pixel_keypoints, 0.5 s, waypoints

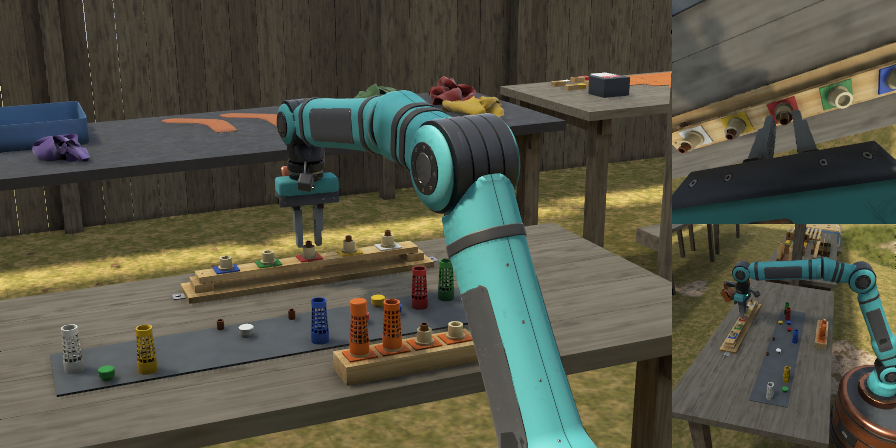R -51 29 1798, 3 96 29, -97 10 -23, 24. Camera 634, -3 -95 -30

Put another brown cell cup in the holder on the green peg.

R463426458
